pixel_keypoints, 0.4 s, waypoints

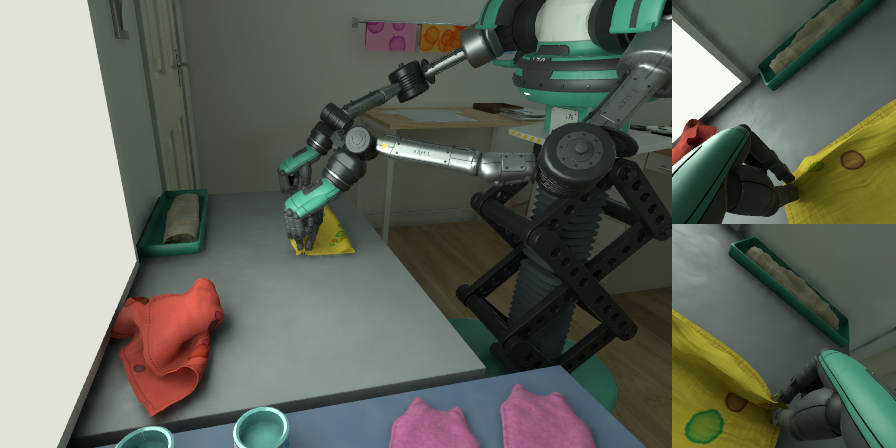R -100 -56 1011, -2 92 40, -98 7 -21, 0, tips 15 39 125, 17 54 126, 6 43 67, -10 40 59, -21 40 54. L -62 38 793, -2 92 39, 97 -7 21, 0, tips 15 -38 126, 17 -54 126, 6 -44 66, -10 -40 59, -21 -40 53. Base. Camera 1089, 2 -92 -39

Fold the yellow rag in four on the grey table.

R463383495467455495456455493t501516495i502485495m500501497r500501497l500501497 L472425492476514492465516491t502483495i502516494m500499497r499499498l500499499 B500500500
